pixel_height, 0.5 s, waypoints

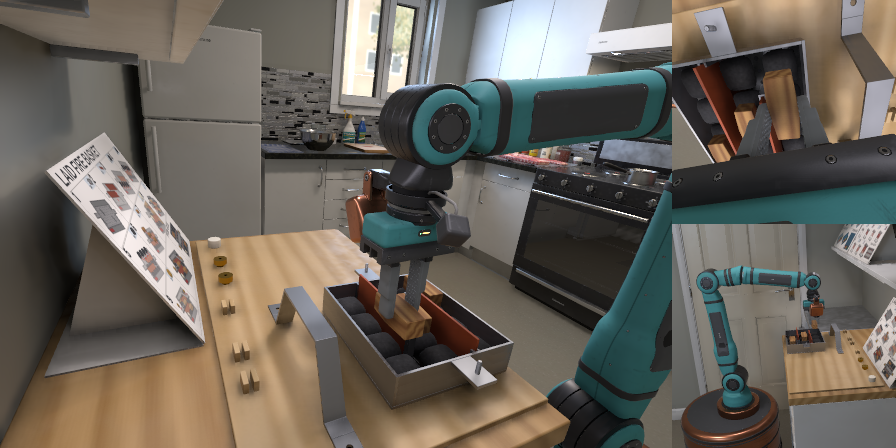R 100 238 399, 0 100 0, -89 0 -46, 30. Camera 355, 2 32 95, 100 -7 0

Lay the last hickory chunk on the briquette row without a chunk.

R394327078503500500498
